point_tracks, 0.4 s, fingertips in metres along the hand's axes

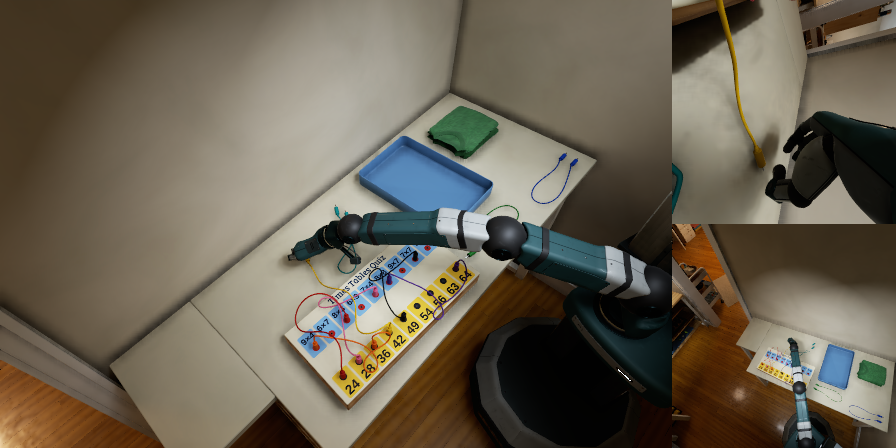R -91 79 1284, -15 7 99, -93 34 -17, 12, tips 17 27 106, 17 66 108, 6 43 74. Base. Camera 1098, -8 -61 -79
0: (308.0, 249.5, 1.166)
1: (309.3, 247.9, 1.287)
2: (299.1, 251.7, 1.281)
3 thumb: (0.017, 0.027, 0.106)
4 index: (0.017, 0.066, 0.108)
5 middle: (0.006, 0.043, 0.074)
base: (0.000, 0.000, 0.000)

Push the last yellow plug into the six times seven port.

0: (309.1, 256.1, 1.189)
1: (310.1, 253.8, 1.310)
2: (300.4, 257.5, 1.305)
3 thumb: (0.018, 0.030, 0.106)
4 index: (0.018, 0.063, 0.108)
